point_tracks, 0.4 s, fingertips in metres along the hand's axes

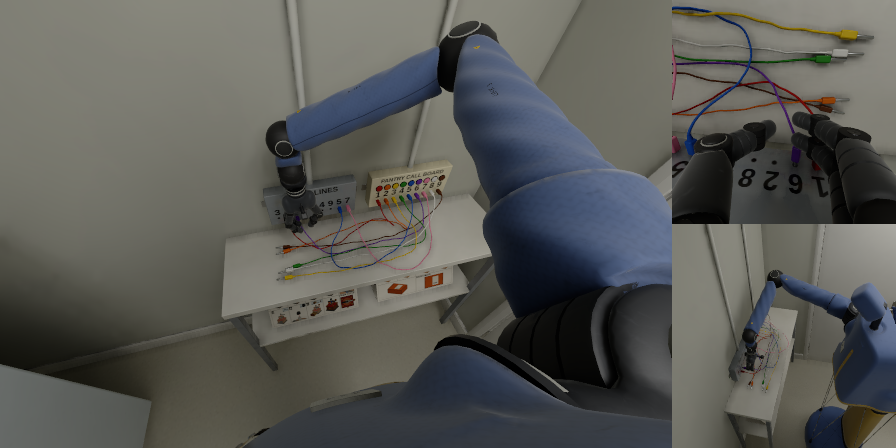R -114 1 906, 4 57 82, -96 24 -12, 19, tips 0 -22 177, 15 20 178, -15 21 178. Base. Head -22 48. Camera 801, 0 -67 -74
0: (298.6, 202.5, 0.807)
1: (309.2, 222.1, 0.908)
2: (298.6, 224.7, 0.904)
3 thumb: (0.000, -0.022, 0.177)
4 index: (0.015, 0.020, 0.178)
5 middle: (-0.015, 0.021, 0.178)
base: (0.000, 0.000, 0.000)
head: (-0.384, 0.837)

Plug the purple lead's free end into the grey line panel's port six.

0: (297.3, 197.8, 0.822)
1: (308.0, 217.4, 0.923)
2: (297.6, 219.8, 0.919)
3 thumb: (0.000, -0.021, 0.176)
4 index: (0.015, 0.019, 0.178)
5 middle: (-0.015, 0.020, 0.178)
